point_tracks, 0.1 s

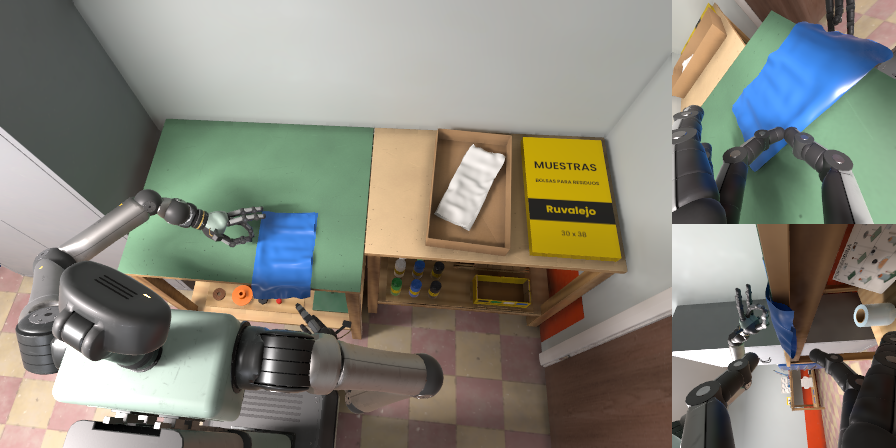R -104 268 1389, -63 -69 36, 7 42 91, 59, tips 0 -39 145, 23 103 129, 0 37 147, -23 102 129. L -274 38 1429, 80 32 50, -51 80 31, 0, tips 0 9 145, 23 -91 138, 0 -6 146, -23 -91 138. Base. Camera 2150, -6 -43 -90
0: (325.5, 341.9, 1.345)
1: (299.2, 307.8, 1.353)
2: (302.7, 314.1, 1.424)
3: (0.000, -0.039, 0.145)
4: (0.023, 0.103, 0.129)
5: (0.000, 0.037, 0.147)
6: (-0.023, 0.102, 0.129)
10: (211.7, 223.0, 1.369)
11: (246.2, 237.8, 1.433)
12: (249.1, 232.7, 1.426)
13: (0.000, 0.009, 0.145)
14: (0.023, -0.091, 0.138)
15: (0.000, -0.006, 0.146)
16: (-0.023, -0.091, 0.138)
base: (0.000, 0.000, 0.000)

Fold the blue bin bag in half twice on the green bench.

0: (326.5, 341.0, 1.347)
1: (300.3, 307.0, 1.355)
2: (303.7, 313.3, 1.426)
4: (0.023, 0.102, 0.130)
5: (0.000, 0.038, 0.146)
6: (-0.023, 0.102, 0.130)
10: (216.7, 224.9, 1.374)
11: (251.0, 239.5, 1.437)
12: (253.7, 234.0, 1.433)
13: (0.000, 0.006, 0.143)
15: (0.000, -0.002, 0.145)
